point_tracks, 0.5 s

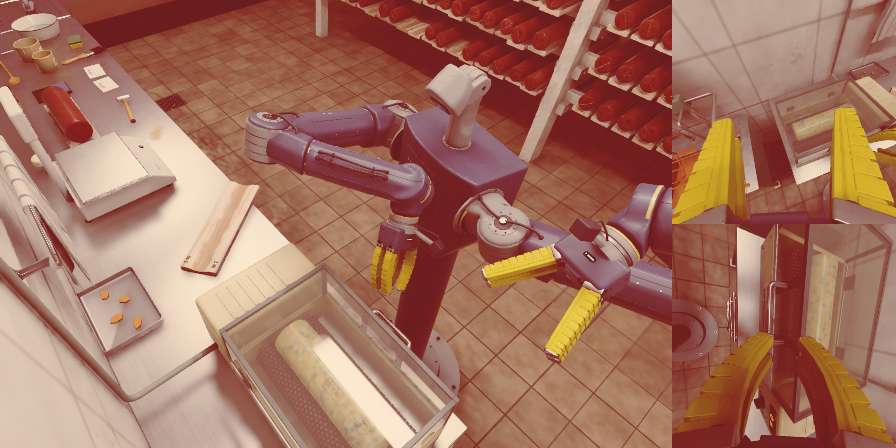R 120 147 1006, -17 95 27, -71 7 -70, 28. L 259 134 637, -79 60 13, -40 -66 64, 110. Camera 1102, 0 -67 -74
0: (398.1, 237.7, 0.974)
1: (393.9, 285.1, 1.023)
2: (380.7, 288.7, 0.989)
10: (584.4, 266.7, 0.622)
11: (485.6, 282.0, 0.678)
12: (544.8, 353.2, 0.595)

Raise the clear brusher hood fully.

0: (400.7, 273.6, 1.012)
1: (395.3, 316.4, 1.065)
2: (383.5, 321.4, 1.031)
10: (584.3, 266.7, 0.622)
11: (485.5, 281.7, 0.679)
12: (544.4, 353.1, 0.595)
